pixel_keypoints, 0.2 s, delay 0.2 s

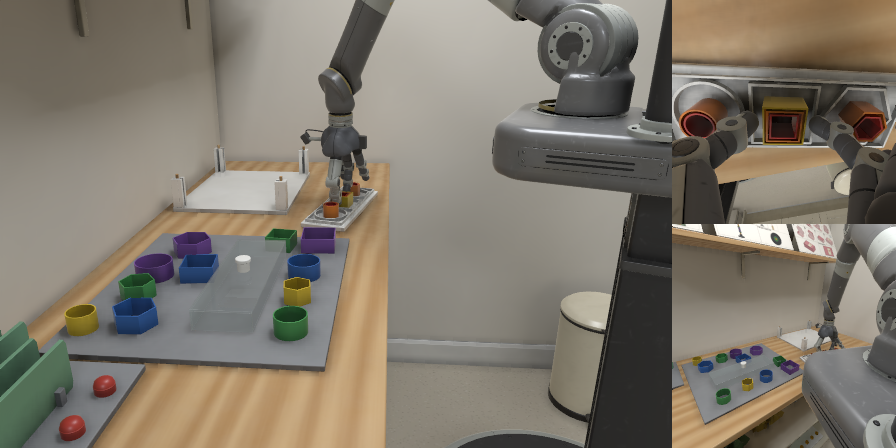R 14 -80 1437, 2 92 40, 32 -38 87, 55, tips 0 -40 176, 30 116 164, 0 38 178, -30 119 162. Camera 472, -1 -94 -35

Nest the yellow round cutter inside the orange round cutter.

R504376496499452494509437498t500500500i500508494m500500500r500505495
